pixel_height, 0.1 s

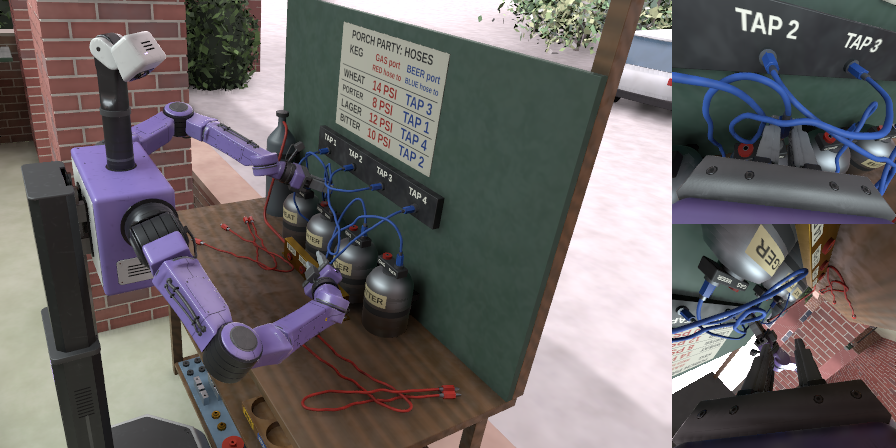R 7 785 1304, -20 0 98, -62 77 -12, 31. L 27 687 1593, 91 36 18, 20 -2 -98, 16. Base. Camera 984, 4 45 89, 100 -8 0

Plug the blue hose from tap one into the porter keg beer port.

R309268183506476461500 L331190285503504497484 B500500500
